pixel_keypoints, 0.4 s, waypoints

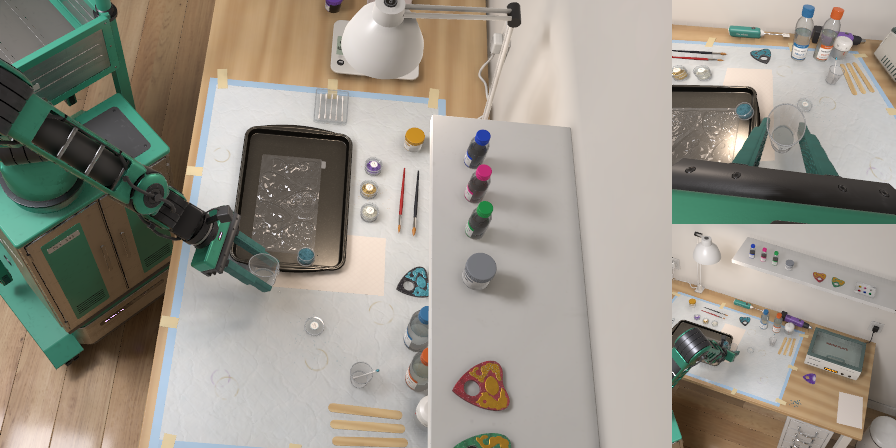R -139 102 1696, 66 49 57, -23 85 -47, 48. Camera 2385, 7 -47 -88

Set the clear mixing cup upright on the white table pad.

R387539497435564495426603497
